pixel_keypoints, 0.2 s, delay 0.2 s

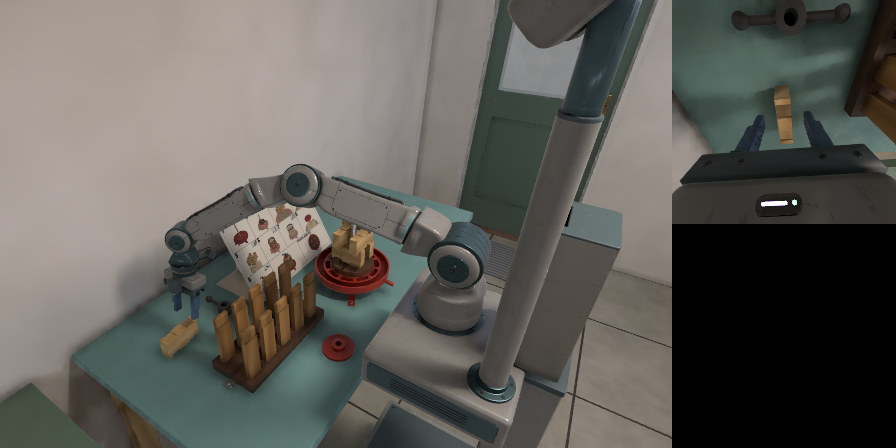R -415 239 1118, -10 92 37, 87 26 -42, 56. Base. Camera 894, 1 -85 -53

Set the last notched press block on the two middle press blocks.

R350572504341622503360636504 B500500500
